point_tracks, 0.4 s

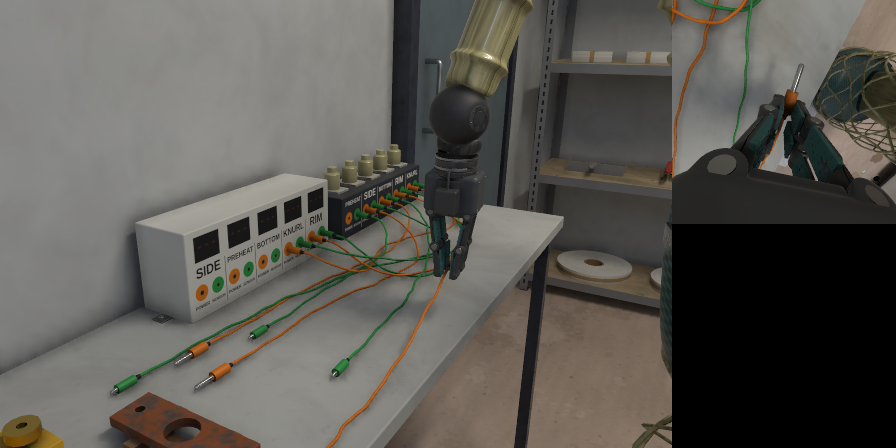R 179 60 905, 1 94 33, 89 14 -42, 12. Camera 433, -1 -95 -32
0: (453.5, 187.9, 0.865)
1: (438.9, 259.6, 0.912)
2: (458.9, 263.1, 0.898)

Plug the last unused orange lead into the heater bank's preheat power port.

0: (431.0, 170.0, 0.955)
1: (421.9, 237.6, 0.995)
2: (433.5, 237.4, 0.995)
